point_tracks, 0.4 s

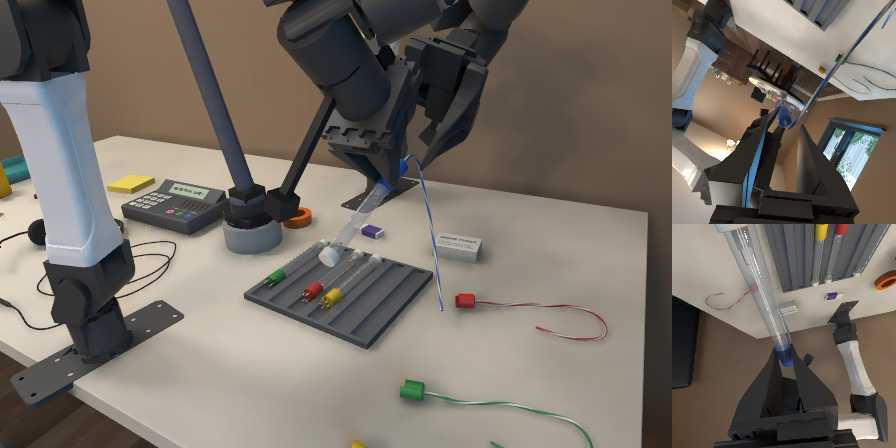R 52 -49 512, 47 37 80, -80 -21 57, 17. L 84 -82 544, -55 72 -44, 84 45 -31, 42. Camera 387, -6 -90 -44
0: (329.8, 117.4, 0.416)
1: (398.0, 180.3, 0.502)
2: (368.8, 175.0, 0.523)
10: (452.8, 90.5, 0.596)
11: (431.6, 163.2, 0.535)
12: (384.2, 141.4, 0.553)

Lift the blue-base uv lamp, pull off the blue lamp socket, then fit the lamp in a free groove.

0: (328.2, 92.7, 0.406)
1: (395.8, 160.9, 0.494)
2: (369.8, 156.8, 0.512)
10: (447.6, 79.7, 0.579)
11: (423.5, 153.0, 0.518)
12: (377.9, 132.0, 0.536)
